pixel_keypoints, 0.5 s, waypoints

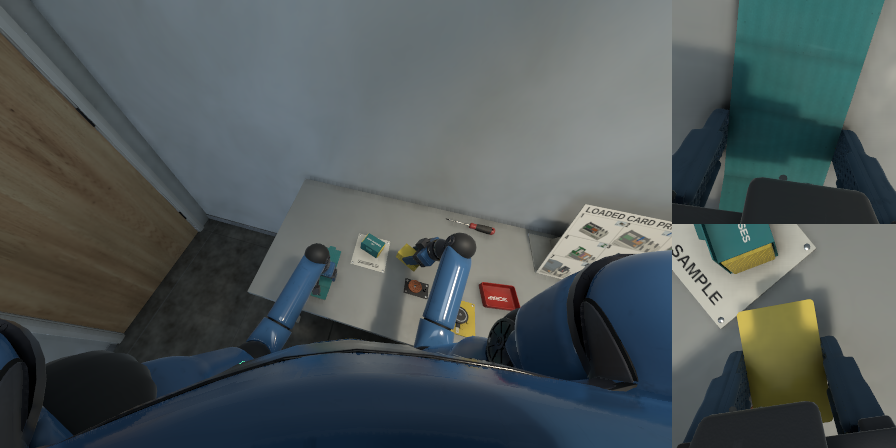R 278 114 832, -28 24 93, 72 -58 37, 53. L -50 198 899, 3 46 89, 95 25 -16, 79. Base. Camera 877, 0 -54 -84

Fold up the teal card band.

R582540497555558493564539493 L485556510497579504477569501 B500500500
